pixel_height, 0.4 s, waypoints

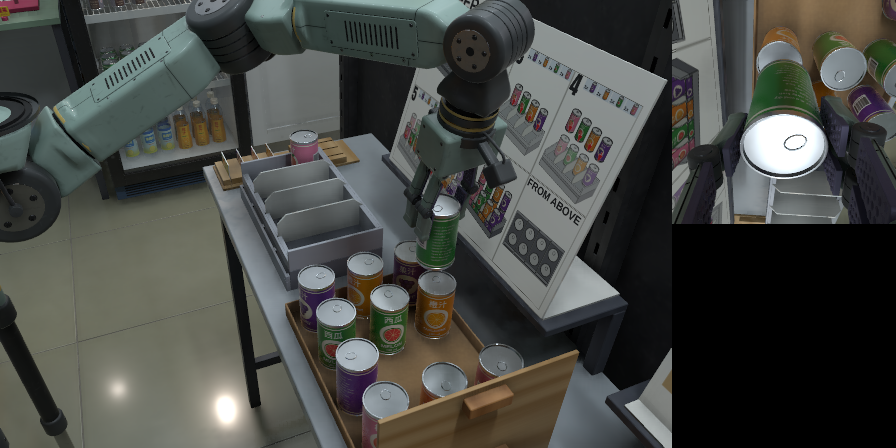R 126 443 629, -9 98 18, -89 0 -47, 51. Base. Camera 655, -1 59 81, 100 1 0

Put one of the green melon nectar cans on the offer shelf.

R387157233500416501493 B500500500
